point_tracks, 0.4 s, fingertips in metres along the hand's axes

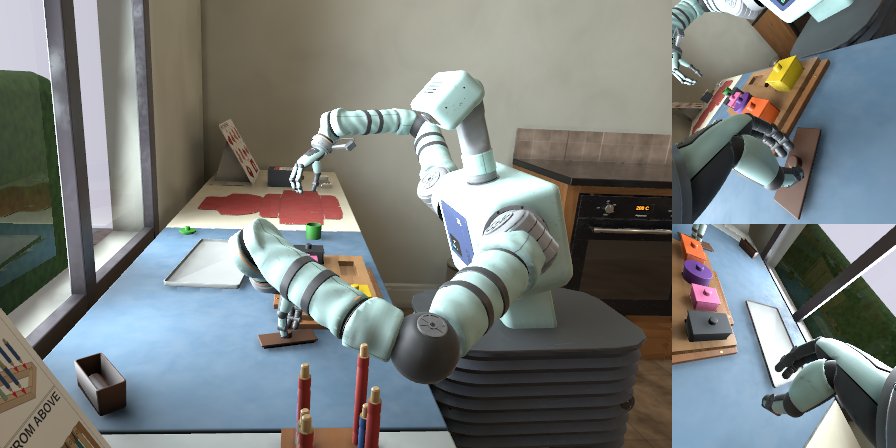R -81 -98 1395, -5 97 26, -82 10 -56, 32, tips 13 17 105, 20 61 106, 6 62 105. L -85 185 902, -4 96 26, -29 24 -93, 23, tips 13 -22 104, 20 -58 106, 5 -58 105. Base. Camera 1247, 5 -96 -26
0: (307.2, 144.0, 1.365)
1: (313.6, 187.0, 1.410)
2: (297.5, 188.2, 1.381)
3 thumb: (0.013, 0.017, 0.105)
4 index: (0.020, 0.061, 0.106)
5 middle: (0.006, 0.062, 0.105)
10: (288.4, 263.0, 0.871)
11: (282.6, 331.6, 0.882)
12: (291.7, 321.3, 0.922)
13 thumb: (0.013, -0.022, 0.104)
14 index: (0.020, -0.058, 0.106)
15 middle: (0.005, -0.058, 0.105)
base: (0.000, 0.000, 0.000)

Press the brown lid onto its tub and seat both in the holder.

0: (307.3, 144.0, 1.365)
1: (313.6, 187.0, 1.410)
2: (297.6, 188.2, 1.381)
5 middle: (0.006, 0.061, 0.105)
10: (288.4, 266.4, 0.873)
11: (282.9, 334.5, 0.885)
12: (291.3, 324.8, 0.922)
13 thumb: (0.013, -0.024, 0.104)
14 index: (0.020, -0.054, 0.106)
15 middle: (0.005, -0.055, 0.105)
